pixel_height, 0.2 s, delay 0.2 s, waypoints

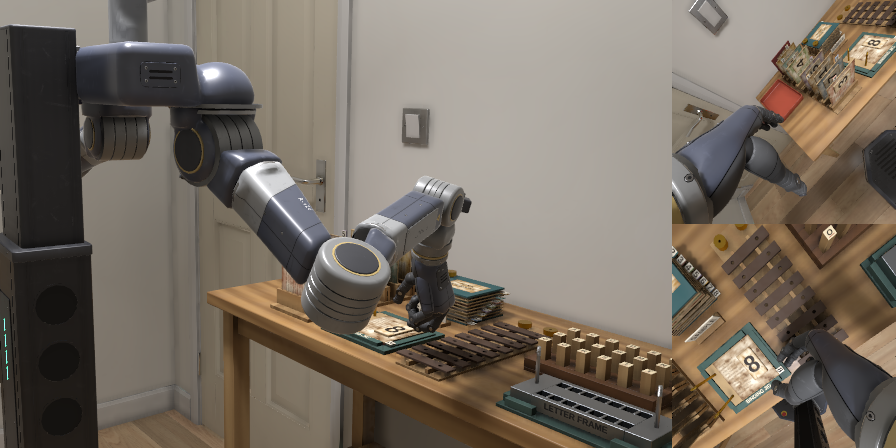R 133 370 1240, -51 61 61, 62 75 -23, 29, tips 15 25 124, 23 69 126, 6 69 125, -10 40 66, -21 39 59. L -266 184 1585, -10 99 -7, -92 -12 -37, 96, tips 15 12 123, 21 -106 124, 4 -106 125, -13 -107 122, -28 -104 102. Base. Camera 443, 0 18 98, 100 -2 0

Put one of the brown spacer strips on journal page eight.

R410309075500483478501t500500500i501500500m500501500r500499500l500500500 L210175259501500500500 B499500500
